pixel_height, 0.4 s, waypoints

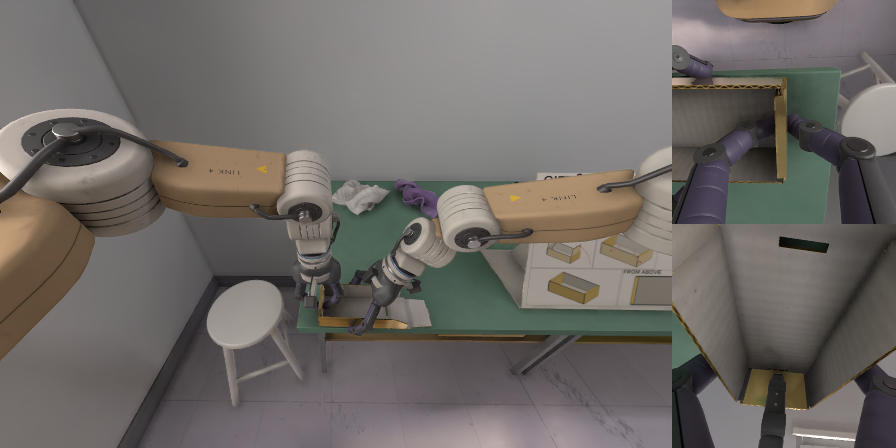R 34 453 281, -50 87 3, 4 5 -100, 73, tips 0 -46 146, 0 43 147. L -34 443 283, 3 100 0, -100 3 1, 2, tips 0 8 145, 0 -10 144. Base. Camera 466, 0 61 79, 100 0 0

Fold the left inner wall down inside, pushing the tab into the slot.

R350308013500500500485t500507500i500489499 L320305018501500511498t500495498i500506498 B500500500
